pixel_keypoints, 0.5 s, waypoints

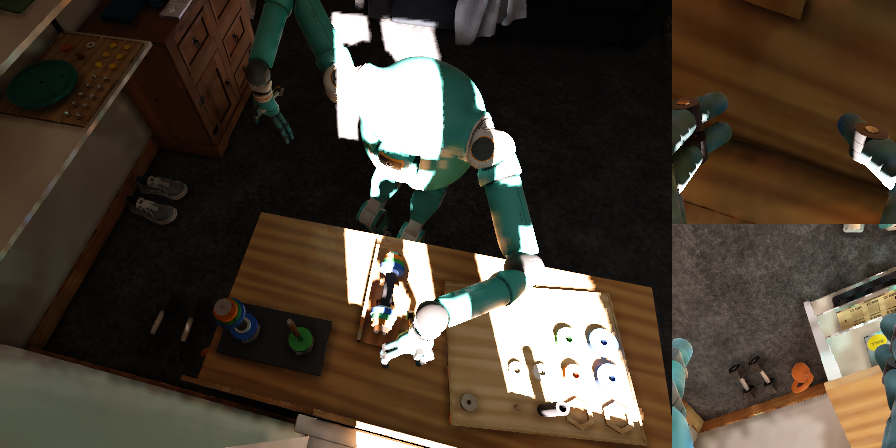R -221 -329 1317, 3 47 88, 82 49 -29, 126, tips 0 -75 146, 12 74 147, -12 74 147. L 180 371 1027, -16 69 71, 99 11 12, 76, tips 0 47 145, 12 -46 147, -12 -45 146. Base. Camera 1181, -4 -48 -88

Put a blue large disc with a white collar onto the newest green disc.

R429318500t500500500i500500500m500500500 L654702480652707503623736484t500500500i500499500
